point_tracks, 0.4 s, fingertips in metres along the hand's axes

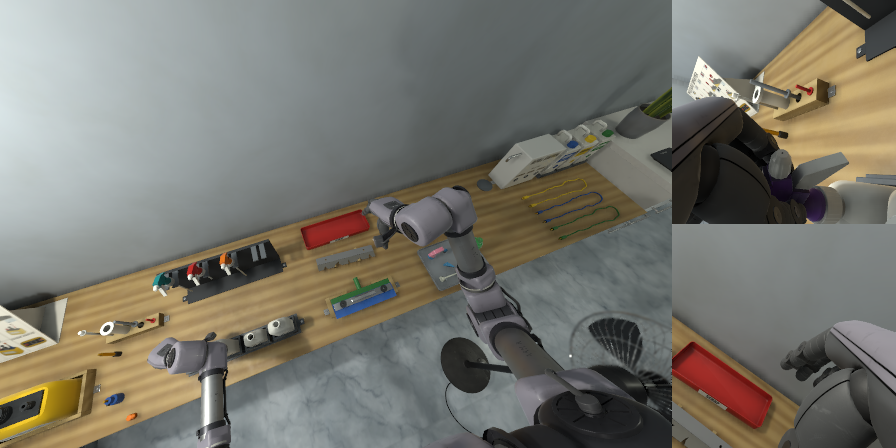R 114 10 639, 0 48 88, -35 -82 45, 96, tips 15 -12 123, 26 105 124, 5 106 125, -16 106 122, -40 102 103. L -522 441 733, -25 76 60, 87 44 -21, 10, tips 15 -32 124, 21 -57 125, 5 -57 125, -12 -43 56, -28 -40 51. Base. Camera 1040, 0 -48 -88
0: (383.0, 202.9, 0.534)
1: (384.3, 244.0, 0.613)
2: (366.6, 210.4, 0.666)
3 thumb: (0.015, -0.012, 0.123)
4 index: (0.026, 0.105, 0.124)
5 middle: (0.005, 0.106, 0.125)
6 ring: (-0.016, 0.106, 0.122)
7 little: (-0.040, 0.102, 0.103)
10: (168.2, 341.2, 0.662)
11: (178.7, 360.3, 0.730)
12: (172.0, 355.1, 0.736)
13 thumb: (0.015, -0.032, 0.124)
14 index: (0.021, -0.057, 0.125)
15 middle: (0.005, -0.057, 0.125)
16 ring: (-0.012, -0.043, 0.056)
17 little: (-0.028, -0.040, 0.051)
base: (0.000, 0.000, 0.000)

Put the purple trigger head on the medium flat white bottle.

10: (174.3, 358.2, 0.643)
11: (177.2, 363.1, 0.728)
12: (177.7, 356.2, 0.737)
13 thumb: (0.021, -0.069, 0.106)
14 index: (0.019, -0.034, 0.114)
15 middle: (0.005, -0.040, 0.115)
16 ring: (-0.012, -0.042, 0.056)
17 little: (-0.027, -0.039, 0.052)
